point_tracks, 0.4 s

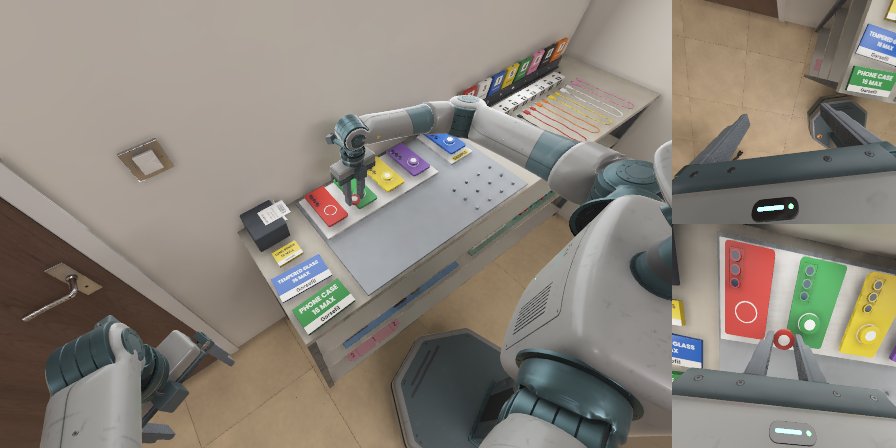R 59 -84 1014, 7 57 81, 80 -52 29, 36. L -244 301 558, 6 57 82, 58 -69 43, 128. Base. Camera 866, -6 -57 -82
0: (352.4, 170.3, 0.916)
1: (346.6, 201.1, 1.006)
2: (360.2, 192.6, 1.022)
10: (162.4, 382.0, 0.460)
11: (227.7, 356.4, 0.590)
12: (162.8, 433.4, 0.526)
base: (0.000, 0.000, 0.000)

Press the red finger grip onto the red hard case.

0: (325.9, 178.5, 0.917)
1: (323.3, 207.5, 1.009)
2: (334.8, 200.9, 1.022)
10: (162.3, 382.3, 0.460)
11: (227.6, 356.7, 0.590)
12: (162.6, 433.7, 0.526)
